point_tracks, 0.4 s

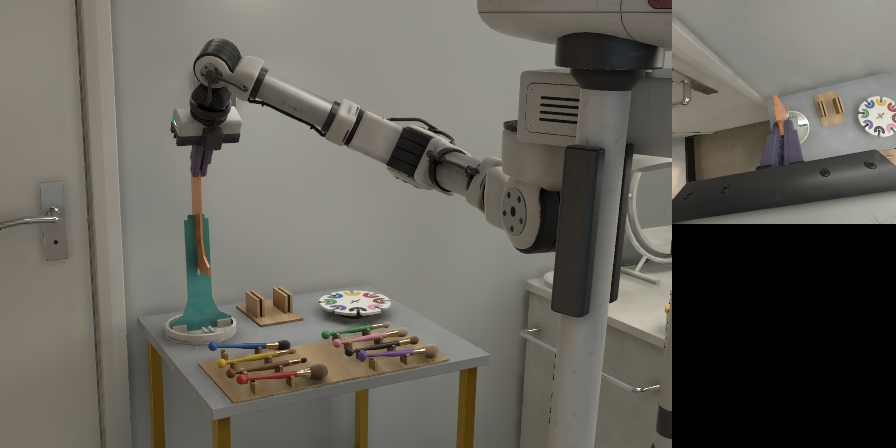R -245 -99 1548, -24 72 65, 89 -10 44, 3. Camera 1377, 1 -97 -23
0: (207.5, 113.8, 1.470)
1: (191.7, 168.1, 1.543)
2: (204.2, 167.2, 1.553)

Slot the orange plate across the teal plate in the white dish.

0: (208.4, 123.2, 1.473)
1: (193.0, 176.6, 1.547)
2: (203.7, 175.8, 1.556)
